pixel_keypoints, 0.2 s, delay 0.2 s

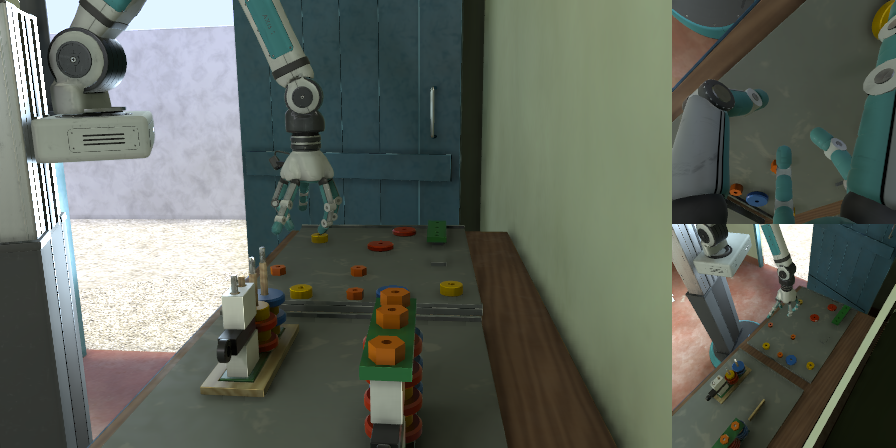R -55 0 1263, 2 98 21, 99 1 -16, 60, tips 0 -38 146, 113 -37 129, 22 31 147, -22 31 147, -113 -37 129. Base. Camera 358, -3 -98 -22

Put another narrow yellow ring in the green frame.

R478411578461493577499494577t500499500i500500500m500500500r500500500l500500500 B500500500
